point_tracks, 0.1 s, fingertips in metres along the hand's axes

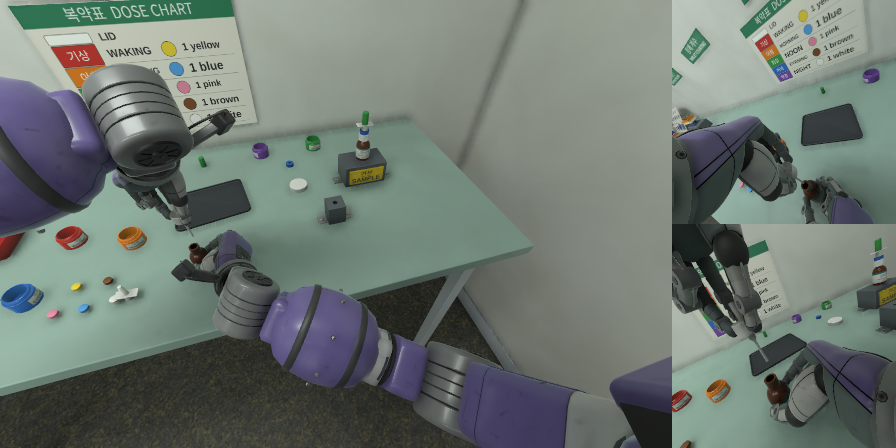R -254 64 533, -80 24 56, 24 -72 65, 16, tips 15 25 124, 15 68 125, 7 45 63, -11 43 56. L -255 -18 448, 0 67 74, 81 43 -39, 17, tips 15 -29 124, 23 -62 125, 6 -61 125, -11 -43 56. Base. Head -16 47. Camera 1321, 0 -68 -73
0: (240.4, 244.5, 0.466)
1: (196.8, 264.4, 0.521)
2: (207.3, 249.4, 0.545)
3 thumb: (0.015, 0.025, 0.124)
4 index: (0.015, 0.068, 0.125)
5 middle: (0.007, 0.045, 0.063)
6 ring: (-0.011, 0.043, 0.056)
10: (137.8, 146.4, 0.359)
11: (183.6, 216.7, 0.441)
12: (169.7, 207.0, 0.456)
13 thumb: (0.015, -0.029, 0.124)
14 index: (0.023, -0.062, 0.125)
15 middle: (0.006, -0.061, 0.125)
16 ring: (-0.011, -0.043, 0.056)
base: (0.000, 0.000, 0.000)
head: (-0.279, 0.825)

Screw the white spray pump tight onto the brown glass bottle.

0: (240.7, 244.5, 0.467)
1: (199.4, 261.1, 0.526)
2: (205.5, 252.3, 0.540)
3 thumb: (0.017, 0.041, 0.120)
4 index: (0.018, 0.052, 0.120)
10: (140.8, 154.7, 0.368)
11: (182.3, 220.3, 0.452)
12: (174.0, 214.7, 0.461)
13 thumb: (0.016, -0.040, 0.121)
14 index: (0.022, -0.056, 0.123)
15 middle: (0.006, -0.056, 0.123)
head: (-0.278, 0.824)
